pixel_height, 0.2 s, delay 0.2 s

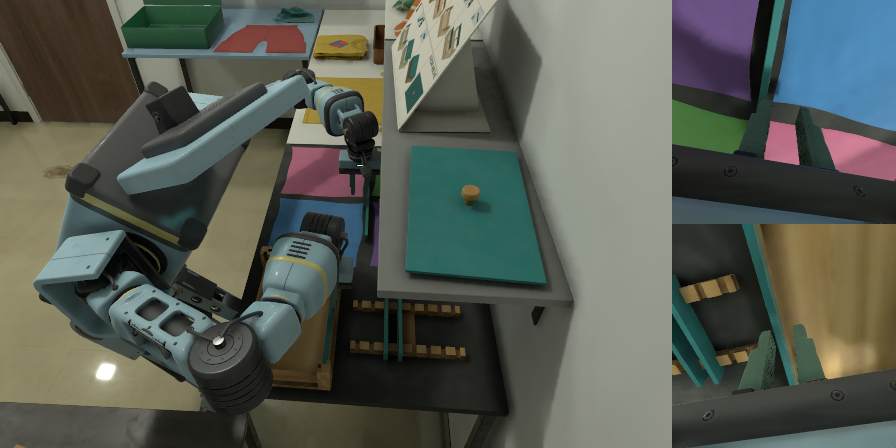R -40 808 594, 0 100 -1, -100 0 9, 20. L 46 842 1005, 0 100 1, -100 0 8, 26. Base. Camera 910, -2 70 72, 100 3 0

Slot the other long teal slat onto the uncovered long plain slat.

R311315117500500500500 L366193052500500500500
